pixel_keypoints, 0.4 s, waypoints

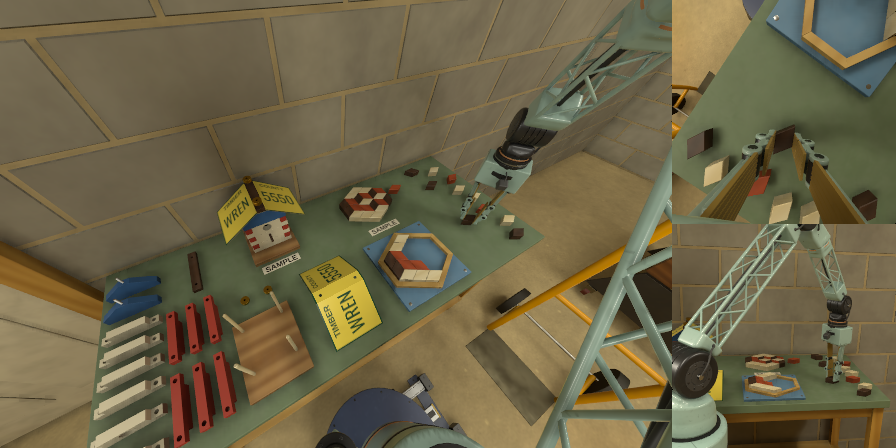R 509 -34 841, 0 64 77, -83 -43 36, 33. Base. Camera 671, 0 -64 -77

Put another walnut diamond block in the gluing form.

R651440449640481459628475452 B500500500
